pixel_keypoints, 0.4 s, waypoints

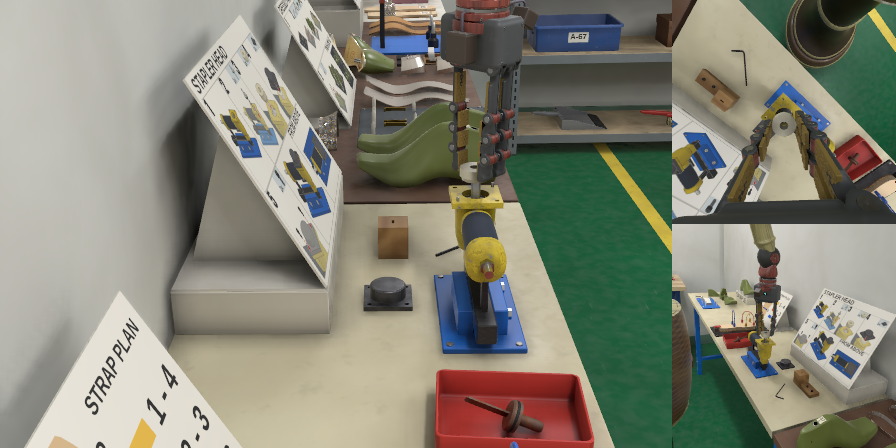R 177 -83 1125, 2 92 39, 67 27 -69, 37. Base. Camera 1355, -3 -92 -39

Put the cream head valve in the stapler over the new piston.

R643269505624402502653415508 B500500500
